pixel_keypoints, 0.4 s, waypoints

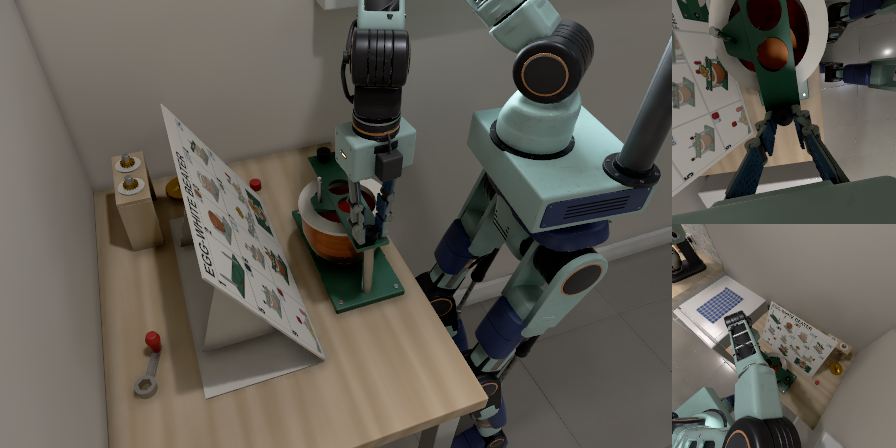R 54 3 849, 0 73 69, 91 -29 31, 26. Base. Camera 758, 0 -72 -69

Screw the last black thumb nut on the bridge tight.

R537410500527499512540503490
